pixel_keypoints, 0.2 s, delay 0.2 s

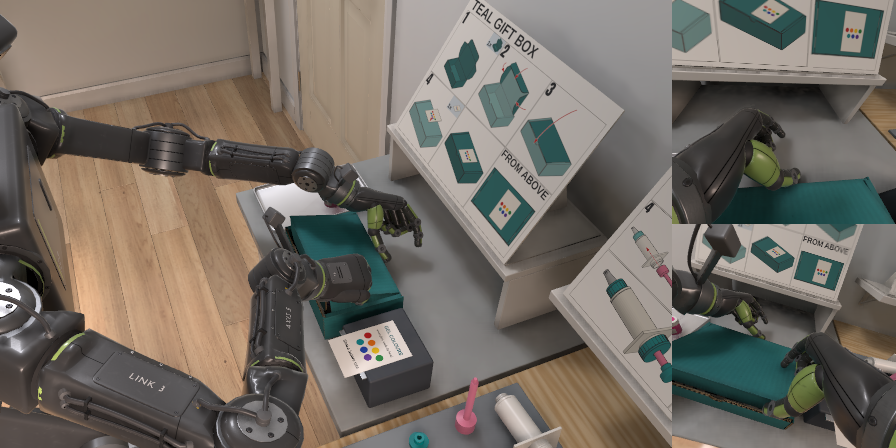R 16 103 1150, 2 36 93, 96 -28 9, 44, tips 16 -2 124, 15 69 124, 6 45 64, -10 43 57, -22 42 52. L 124 44 1262, 36 93 9, -85 37 -37, 36, tips 15 -12 124, 15 -81 125, 6 -44 75, -10 -40 67, -22 -39 60. Base. Camera 951, -1 -73 -68

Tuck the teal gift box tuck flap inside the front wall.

R504568512495603513522589509t499510501i500502501m500500500r500500499l501500501 L542447502551545501577526503t498505500i500500500m500500500r500500500l500500500 B500500500
